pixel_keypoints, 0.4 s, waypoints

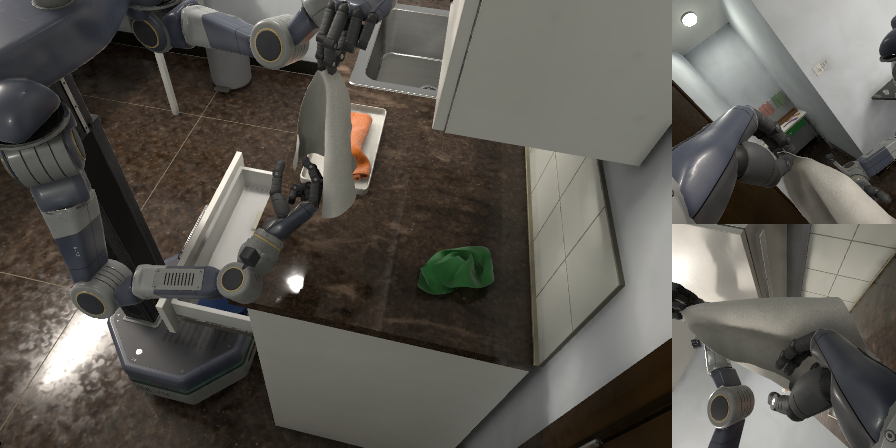R -78 -107 869, -9 -99 13, 99 -8 11, 30, tips 15 24 125, 24 70 125, 6 70 126, -10 40 67, -21 39 59. L -9 -243 710, -34 88 33, 41 -17 89, 0, tips 14 -44 122, 23 -54 124, 6 -54 124, -10 -43 56, -22 -42 51. Base. Camera 1761, 3 -62 -79

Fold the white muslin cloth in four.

R463507500443414500472412500t500500500i500499500m500500499r500500499l499500500 L521143500t503491496i500504498m500504497r500500500l501501501 B500500500
